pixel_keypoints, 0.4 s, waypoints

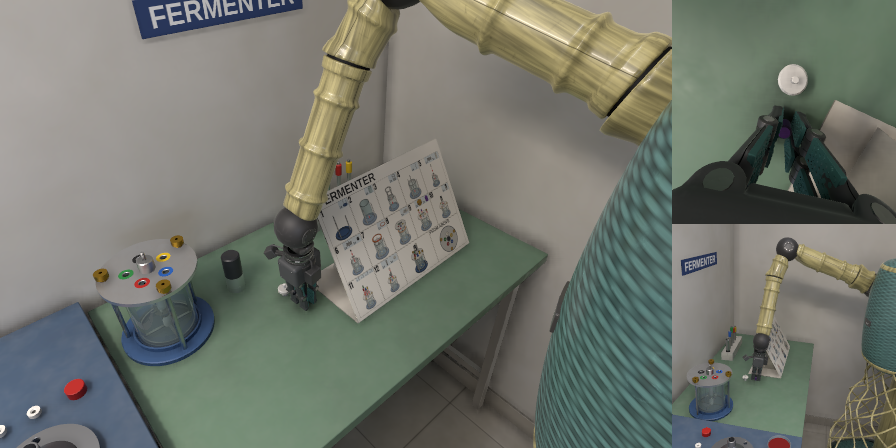R -76 170 1050, 1 72 70, 66 -53 53, 14. Base. Camera 784, -2 -80 -59

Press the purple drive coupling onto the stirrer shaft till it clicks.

R462552494463607498469599491 B500500500
